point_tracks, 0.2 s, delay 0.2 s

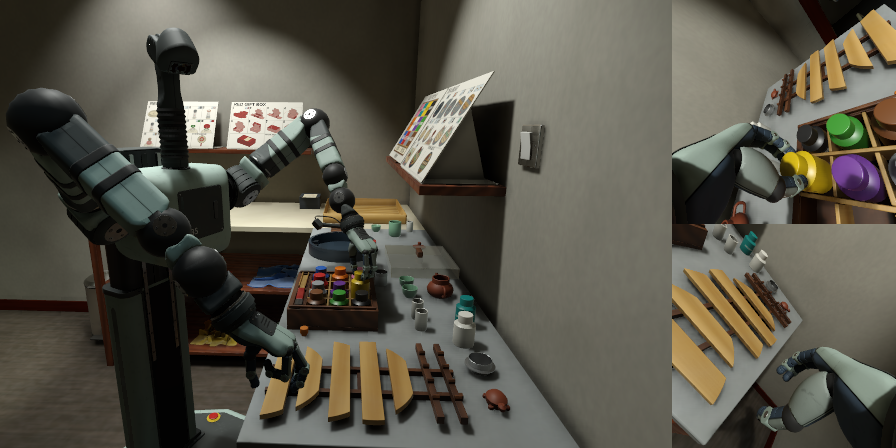R -92 236 589, -2 97 23, 100 2 -2, 45, tips 13 10 104, 20 68 105, 6 69 106, -8 34 55. L 65 128 1010, -1 97 23, -61 -18 77, 25, tips 14 -19 105, 21 -56 106, 5 -56 105, -8 -36 47. Base. Camera 1282, 1 -97 -25
0: (272.3, 306.5, 0.561)
1: (252.1, 379.7, 0.589)
2: (295.6, 381.0, 0.588)
3: (0.013, 0.010, 0.104)
4: (0.020, 0.068, 0.105)
5: (0.006, 0.069, 0.106)
6: (-0.008, 0.034, 0.055)
10: (361.2, 227.3, 0.982)
11: (354.5, 270.3, 1.027)
12: (366.1, 275.2, 0.992)
13: (0.014, -0.019, 0.105)
14: (0.021, -0.056, 0.106)
15: (0.005, -0.056, 0.105)
16: (-0.008, -0.036, 0.047)
base: (0.000, 0.000, 0.000)

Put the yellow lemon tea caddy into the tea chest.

0: (272.4, 306.6, 0.561)
1: (252.0, 379.9, 0.589)
2: (295.9, 381.2, 0.588)
5: (0.006, 0.069, 0.105)
6: (-0.008, 0.034, 0.056)
10: (361.1, 238.1, 0.989)
11: (356.3, 281.1, 1.028)
12: (364.1, 284.6, 1.005)
13: (0.015, -0.034, 0.101)
14: (0.019, -0.048, 0.104)
15: (0.005, -0.050, 0.103)
